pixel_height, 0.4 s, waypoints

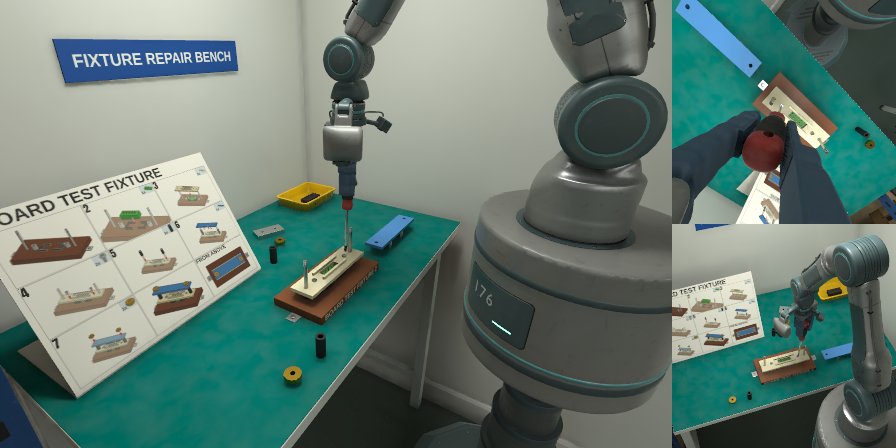R 22 271 737, -1 100 -1, -12 -1 -99, 30. Base. Camera 483, 0 43 90, 100 0 0

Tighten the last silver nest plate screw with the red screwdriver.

R347187213501397499491 B500500500
